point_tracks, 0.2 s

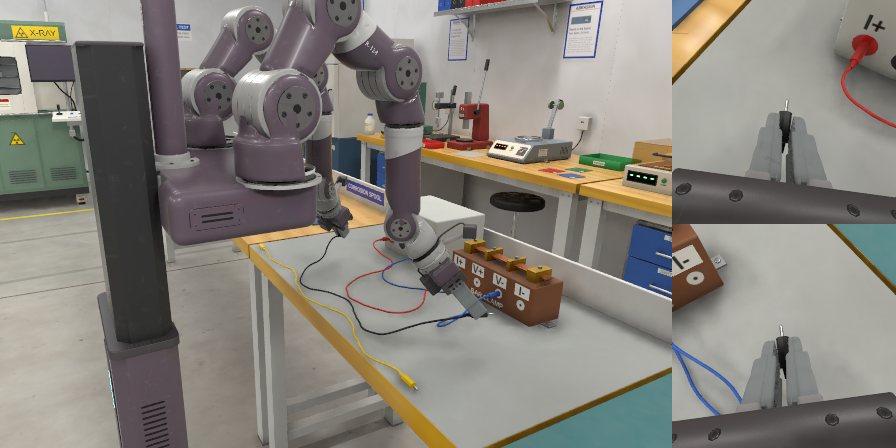R 270 164 970, 65 75 12, 1 15 -99, 12. L 16 20 1440, 27 50 82, 78 38 -49, 12. Base. Camera 526, 0 -96 -30
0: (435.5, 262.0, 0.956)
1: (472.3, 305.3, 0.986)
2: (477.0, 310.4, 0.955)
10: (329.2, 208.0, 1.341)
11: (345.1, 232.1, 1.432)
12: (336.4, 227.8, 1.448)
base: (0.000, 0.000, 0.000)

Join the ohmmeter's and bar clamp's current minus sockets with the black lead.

0: (446.8, 260.6, 0.975)
1: (481.3, 301.8, 1.010)
2: (485.9, 304.6, 0.990)
10: (343.1, 210.0, 1.338)
11: (359.6, 234.0, 1.427)
12: (354.7, 230.9, 1.438)
